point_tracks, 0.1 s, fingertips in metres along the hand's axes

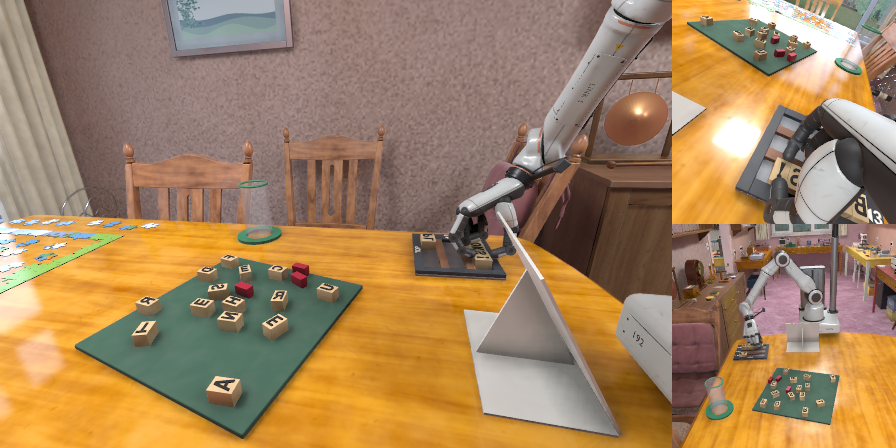R 338 81 759, -1 100 6, -98 -2 19, 16, tips 25 40 155, 25 90 157, 9 64 89, -14 61 80, -32 59 72. Base. Camera 376, -4 -94 -35
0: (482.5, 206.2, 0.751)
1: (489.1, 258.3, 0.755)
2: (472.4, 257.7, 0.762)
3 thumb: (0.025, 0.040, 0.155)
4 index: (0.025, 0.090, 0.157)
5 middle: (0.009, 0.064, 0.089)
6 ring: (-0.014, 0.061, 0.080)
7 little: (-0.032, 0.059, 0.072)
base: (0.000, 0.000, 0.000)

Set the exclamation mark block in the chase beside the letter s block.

0: (482.6, 206.1, 0.751)
1: (489.4, 258.1, 0.755)
2: (472.4, 257.5, 0.762)
3 thumb: (0.025, 0.039, 0.155)
4 index: (0.025, 0.091, 0.157)
6 ring: (-0.015, 0.061, 0.080)
7 little: (-0.031, 0.059, 0.072)
